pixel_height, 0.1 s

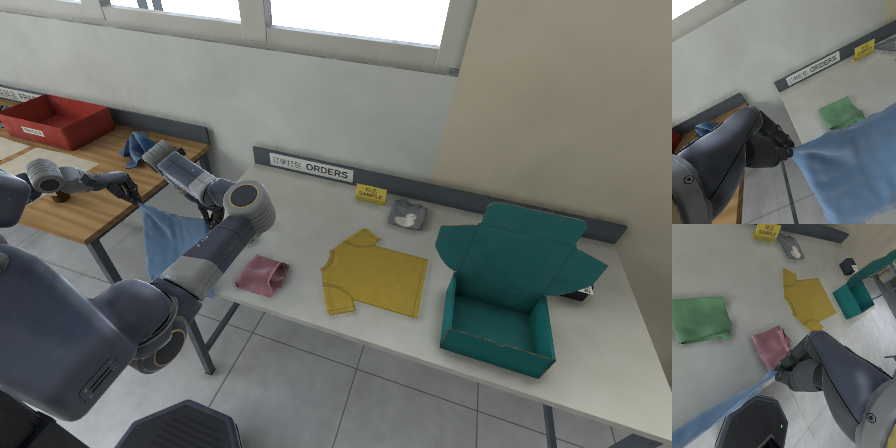R -348 680 771, -21 98 -5, 95 21 21, 0, tips 15 43 125, 21 51 126, 4 47 126, -12 47 121, -28 49 110. L -606 681 860, 32 94 11, -32 22 -92, 0, tips 15 -42 125, 22 -52 126, 4 -50 125, -12 -47 122, -28 -49 109. Base. Camera 923, 2 66 75, 100 -4 0

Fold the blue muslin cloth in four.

R213217241500500500500t501509497i499493498m500497498r500501500l500501500 L138197239502500500501t501488496i498508497m500502499r500499500l500500500 B500500500
